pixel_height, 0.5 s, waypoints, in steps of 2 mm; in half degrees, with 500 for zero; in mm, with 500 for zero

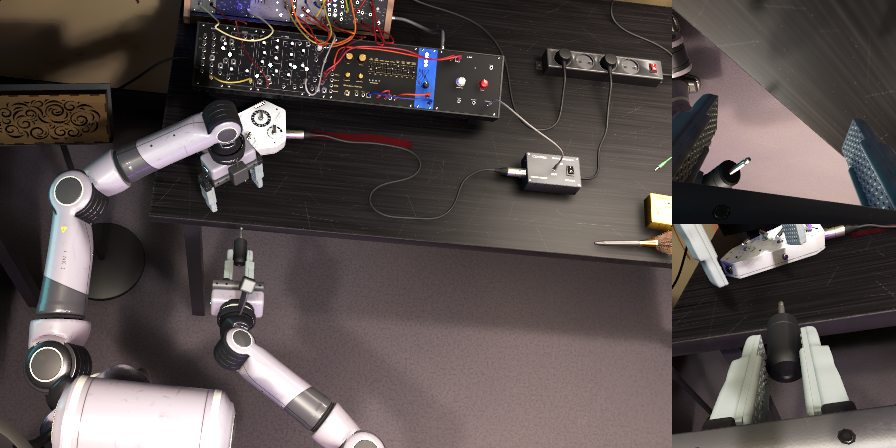R -1 1528 617, 0 32 95, 100 1 -1, 27. L -18 1512 754, 12 98 -17, 83 -1 56, 94. Camera 2347, 11 90 41, 99 -12 0

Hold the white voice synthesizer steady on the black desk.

R239258410500499500474 L223158415502416505500
